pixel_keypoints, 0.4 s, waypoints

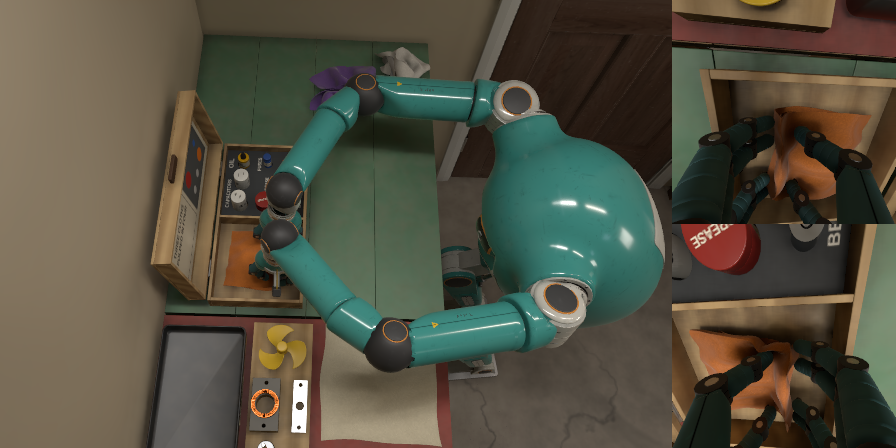R -134 42 1456, -13 47 88, 99 7 11, 22, tips 0 -21 145, 12 18 147, -12 19 147. L -140 119 1417, -14 40 91, -99 -7 -12, 21, tips 0 20 146, 12 -18 147, -12 -18 147. Base. Camera 2126, 4 -44 -90

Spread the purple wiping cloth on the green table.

R445485493432522493453524494t500498500i500503500m500502500 L441547492428574493450576493t500503500i500497500m500497500 B500500500
